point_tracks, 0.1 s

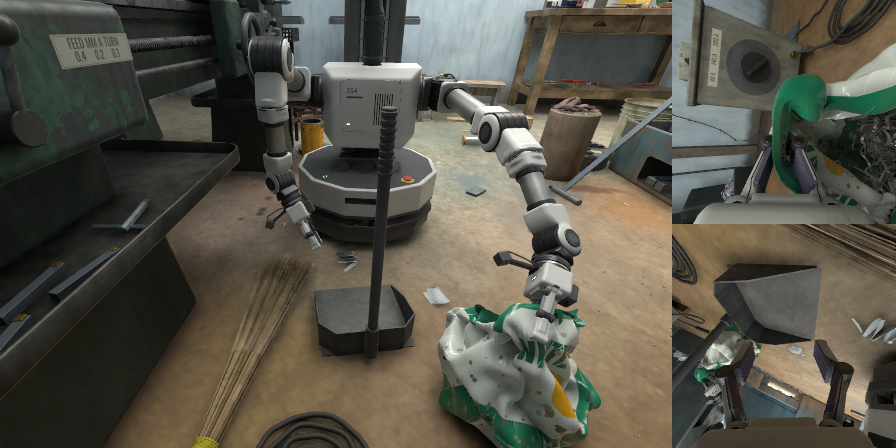R -57 61 969, 49 87 9, 0 -10 99, 75. L 350 193 568, -50 70 -52, -6 57 82, 1. Camera 733, 0 -86 -52
0: (295.7, 208.1, 0.958)
1: (314.8, 246.2, 0.921)
2: (316.8, 241.0, 1.016)
10: (547.5, 280.0, 0.630)
11: (533.1, 335.9, 0.577)
12: (539.8, 332.5, 0.560)

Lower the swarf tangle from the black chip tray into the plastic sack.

0: (295.7, 208.1, 0.958)
1: (314.7, 246.2, 0.921)
2: (316.8, 241.0, 1.016)
10: (546.6, 280.1, 0.628)
11: (532.7, 336.3, 0.574)
12: (539.3, 332.8, 0.557)
